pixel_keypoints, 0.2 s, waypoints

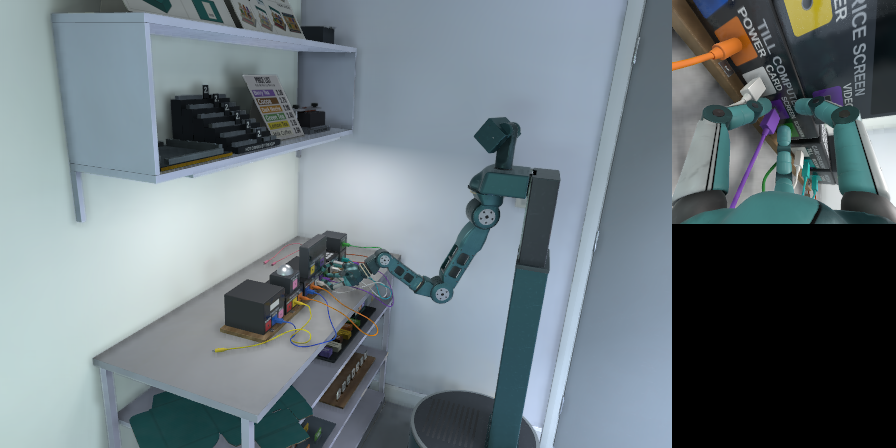R -39 204 1941, -88 7 47, 24 -79 56, 34, tips 0 -26 152, 21 12 152, -23 13 151. Base. Camera 1671, 4 -95 -30

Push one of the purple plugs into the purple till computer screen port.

R519575501490582500493569498t500502500i501500500m501499501 B500500500
